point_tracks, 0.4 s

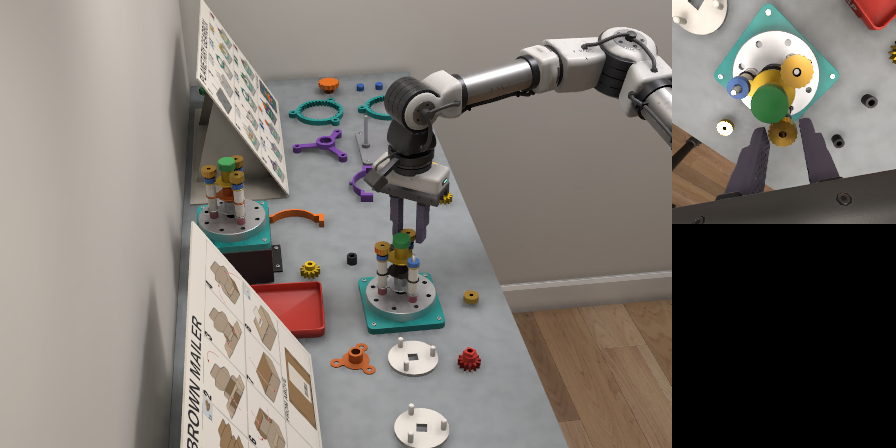R 117 11 1456, 3 83 55, -87 -25 42, 30. Base. Camera 1740, -3 -83 -55
0: (409.8, 164.5, 1.390)
1: (422.5, 234.0, 1.446)
2: (394.3, 226.2, 1.467)
base: (0.000, 0.000, 0.000)

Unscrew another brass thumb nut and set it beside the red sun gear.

0: (411.4, 164.9, 1.389)
1: (413.9, 236.3, 1.441)
2: (405.6, 225.0, 1.468)
